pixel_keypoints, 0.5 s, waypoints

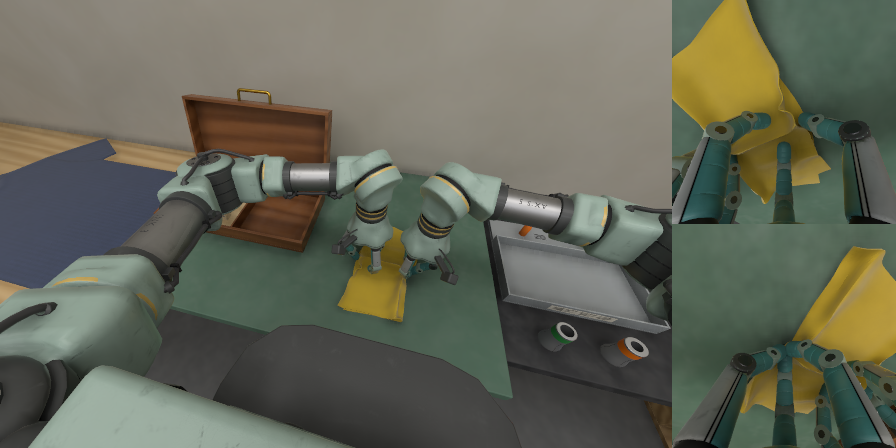R 173 103 595, -5 65 76, -95 -25 16, 0, tips 0 -5 148, 10 5 147, -5 4 149. L 75 80 613, 5 68 73, -95 -19 24, 37, tips 0 27 146, 22 -13 147, -23 -13 146. Base. Head 15 48. Camera 1387, 0 -67 -75

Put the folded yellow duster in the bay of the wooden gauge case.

R590519501581569499566562503t500517490i480490488m522486484 L532495494515542498544552493t500508500i509495499m493496500 B500500500 E499500
